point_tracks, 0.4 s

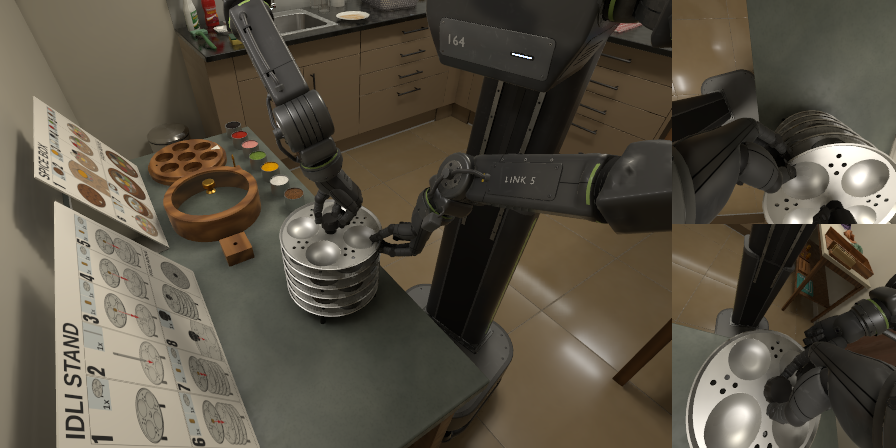R -8 -6 669, -31 72 63, 95 20 24, 18, tips 11 18 104, 13 60 105, 6 37 54, -8 34 49, -18 33 44. L 73 31 676, -87 9 48, -39 -72 -57, 0, tips 13 -32 103, 20 -41 103, 5 -43 104, -8 -32 49, -18 -35 43. Base. Camera 632, -2 -75 -67
0: (353.4, 164.8, 0.594)
1: (320.0, 217.3, 0.664)
2: (340.5, 221.8, 0.674)
3: (0.011, 0.018, 0.104)
4: (0.013, 0.060, 0.105)
5: (0.006, 0.037, 0.054)
6: (-0.008, 0.034, 0.049)
7: (-0.018, 0.033, 0.044)
10: (443.2, 235.1, 0.618)
11: (373.9, 236.4, 0.670)
12: (377.6, 244.1, 0.682)
13: (0.013, -0.032, 0.103)
14: (0.020, -0.041, 0.103)
15: (0.005, -0.043, 0.104)
16: (-0.008, -0.032, 0.049)
17: (-0.018, -0.035, 0.043)
base: (0.000, 0.000, 0.000)

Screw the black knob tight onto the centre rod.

0: (340.8, 177.6, 0.568)
1: (327.2, 214.4, 0.673)
2: (333.4, 224.7, 0.664)
3: (0.016, 0.033, 0.101)
4: (0.015, 0.044, 0.101)
5: (0.006, 0.038, 0.052)
6: (-0.008, 0.035, 0.048)
7: (-0.018, 0.034, 0.043)
10: (443.4, 234.9, 0.618)
11: (374.1, 236.1, 0.670)
12: (377.7, 243.8, 0.682)
13: (0.015, -0.058, 0.090)
14: (0.017, -0.032, 0.098)
15: (0.004, -0.031, 0.097)
16: (-0.008, -0.033, 0.049)
